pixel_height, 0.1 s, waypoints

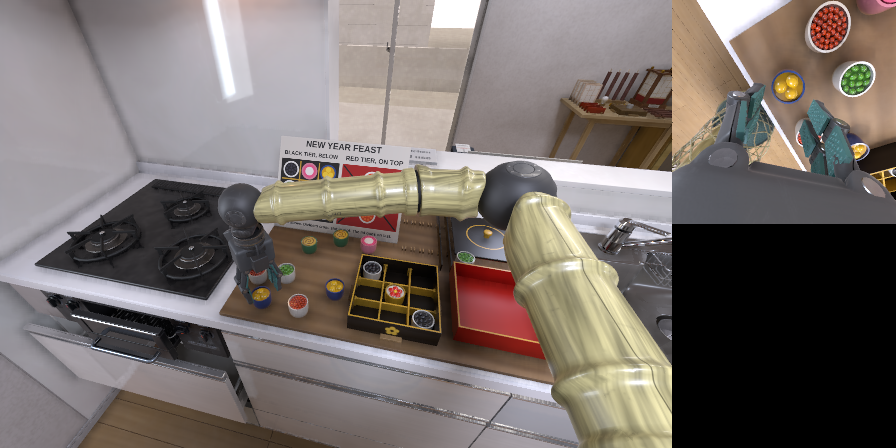R -180 556 474, 0 100 0, 82 0 57, 58. Base. Camera 654, 0 61 79, 100 0 0

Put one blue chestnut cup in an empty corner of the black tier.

R260285096500504500500 B500500500
